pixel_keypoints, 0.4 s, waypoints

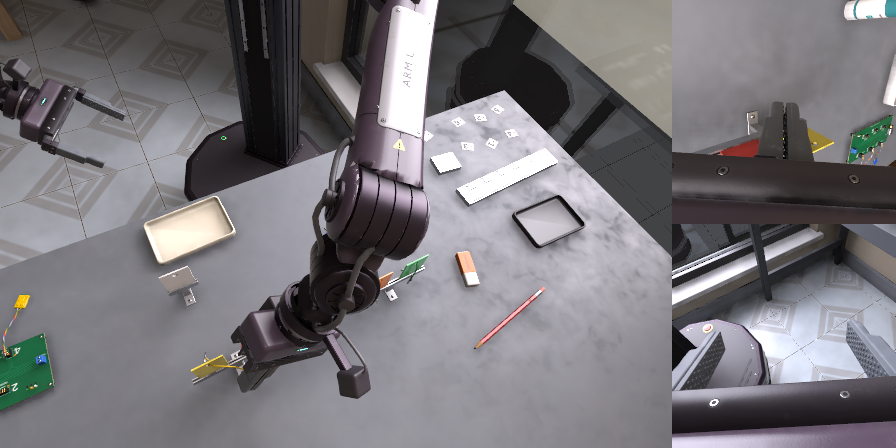R -431 -165 754, 80 33 50, -3 86 -52, 110. L -106 193 496, -55 70 47, -69 -6 -72, 1. Camera 1410, 9 -51 -86

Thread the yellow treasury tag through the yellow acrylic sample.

R199323500284332500261408500 L463645503409730506420726499
